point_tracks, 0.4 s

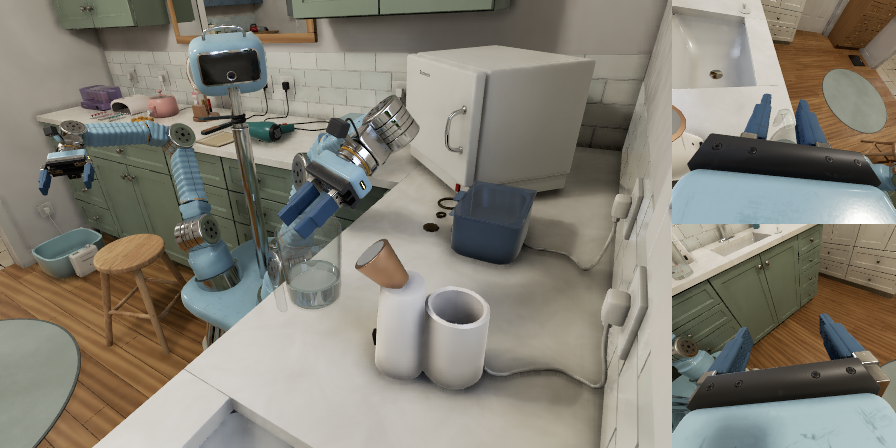R -723 -103 1068, 31 73 -61, -95 19 -26, 94. L -62 -3 618, -68 71 -16, -61 -44 66, 36. Camera 495, -6 -87 -49
0: (69.2, 156.6, 1.142)
1: (88.5, 181.2, 1.083)
2: (40.7, 188.2, 1.053)
10: (347.2, 167.4, 0.637)
11: (285.2, 213.2, 0.637)
12: (304.9, 229.0, 0.600)

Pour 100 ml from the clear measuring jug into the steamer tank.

0: (69.3, 156.6, 1.142)
1: (88.5, 181.3, 1.083)
2: (40.7, 188.2, 1.053)
10: (380.7, 171.4, 0.674)
11: (318.3, 208.8, 0.662)
12: (338.7, 223.2, 0.624)
